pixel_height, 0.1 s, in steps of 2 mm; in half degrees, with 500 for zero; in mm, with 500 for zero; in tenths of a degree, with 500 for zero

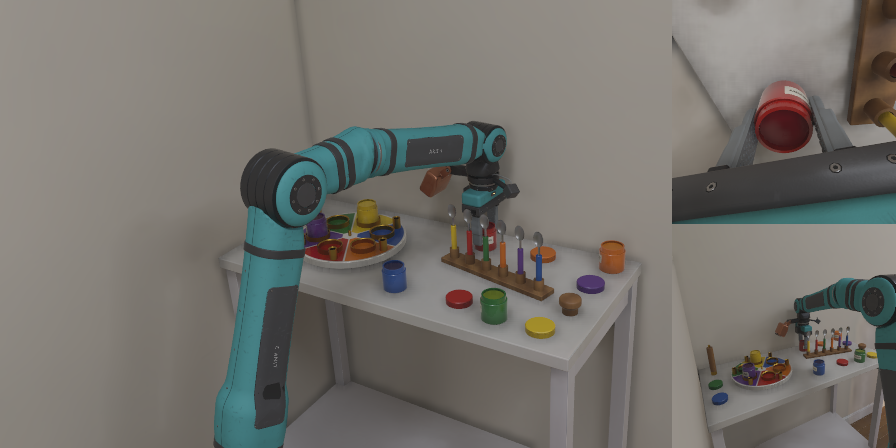R 257 798 1580, 0 100 0, -67 0 -74, 51. Base. Camera 1690, -5 42 91, 99 11 0

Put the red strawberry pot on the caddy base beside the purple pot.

R484234446500500500489
